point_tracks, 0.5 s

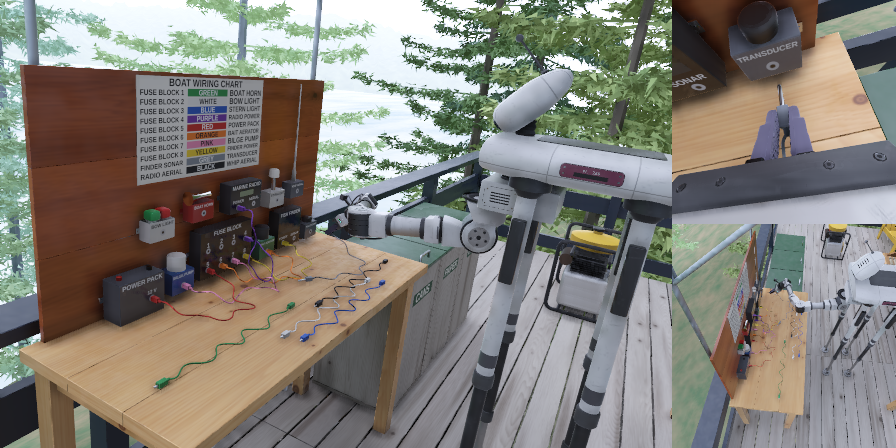R -26 30 2115, -67 50 55, 54 -19 82, 13. Base. Camera 732, 11 -95 -30
0: (348.6, 215.6, 2.049)
1: (326.6, 231.1, 2.101)
2: (331.0, 229.4, 2.128)
base: (0.000, 0.000, 0.000)

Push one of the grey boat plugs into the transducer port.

0: (343.1, 216.9, 2.066)
1: (321.9, 231.9, 2.122)
2: (324.4, 230.8, 2.138)
